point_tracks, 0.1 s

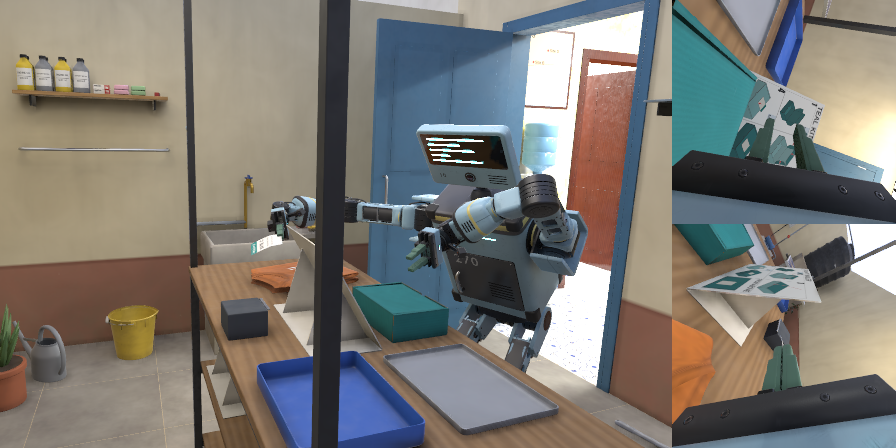R -194 39 1768, 10 40 -91, -14 -90 -41, 0. L 217 110 1455, -67 41 -62, -19 -90 -39, 28. Base. Camera 560, 3 -98 -18
0: (279.2, 220.8, 1.878)
1: (279.8, 236.9, 1.773)
2: (278.8, 231.7, 1.764)
10: (433.9, 243.4, 1.530)
11: (409.8, 254.2, 1.446)
12: (412.1, 268.8, 1.464)
base: (0.000, 0.000, 0.000)

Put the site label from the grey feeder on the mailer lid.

0: (279.0, 220.8, 1.877)
1: (279.7, 237.0, 1.772)
2: (278.6, 231.9, 1.764)
10: (433.8, 243.6, 1.529)
11: (409.7, 254.5, 1.445)
12: (411.9, 269.0, 1.464)
base: (-0.003, 0.034, -0.070)
